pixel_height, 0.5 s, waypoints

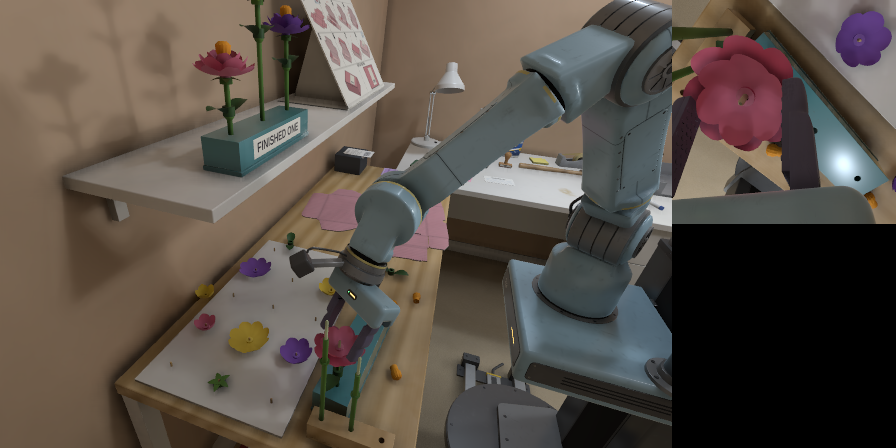R 14 387 382, -38 90 -22, -58 -5 82, 55. Base. Camera 535, 3 50 87, 100 -6 0

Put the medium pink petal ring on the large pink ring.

R330322148500500500503
